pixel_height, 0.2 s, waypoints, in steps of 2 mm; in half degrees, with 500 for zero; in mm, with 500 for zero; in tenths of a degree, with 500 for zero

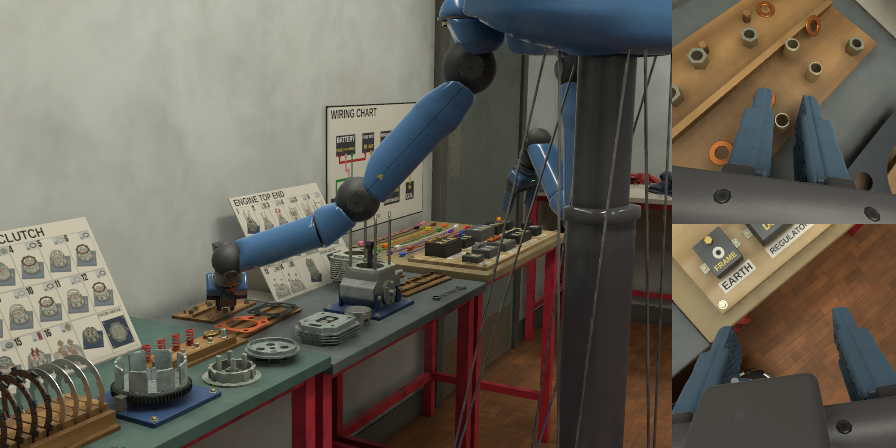R 524 353 2436, -10 86 51, 87 -17 47, 70. L -270 537 2023, -14 64 75, 98 0 18, 20. Base. Camera 1349, 0 17 99, 100 0 0

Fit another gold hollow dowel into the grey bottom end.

R517204498 L224303406500500500480
